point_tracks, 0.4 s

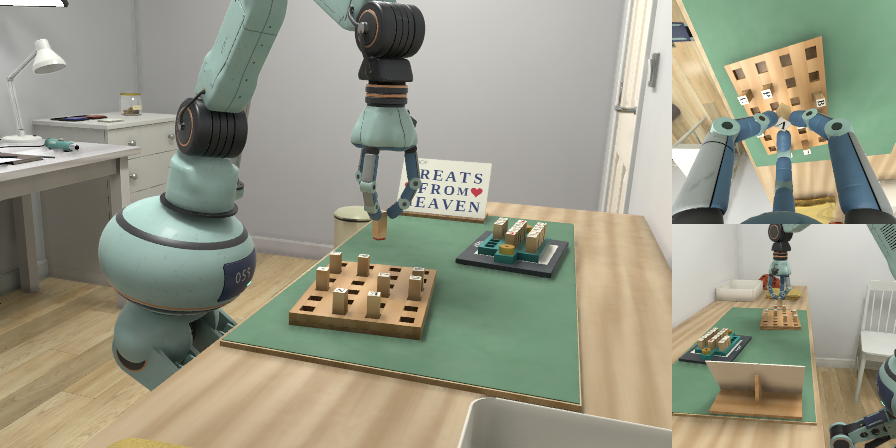R 66 -22 951, -3 97 24, 53 22 -82, 17, tips 0 -17 146, 14 8 146, -15 8 146. Base. Camera 345, 3 -97 -24
0: (384.0, 125.2, 0.922)
1: (372.7, 205.2, 0.966)
2: (387.5, 210.2, 0.935)
3: (0.000, -0.017, 0.146)
4: (0.014, 0.008, 0.146)
5: (-0.015, 0.008, 0.146)
base: (0.000, 0.000, 0.000)

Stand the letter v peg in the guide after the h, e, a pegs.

0: (430.9, 122.0, 0.991)
1: (419.2, 198.3, 1.023)
2: (433.2, 199.5, 1.017)
3: (0.000, -0.015, 0.145)
4: (0.011, 0.007, 0.145)
5: (-0.012, 0.007, 0.145)
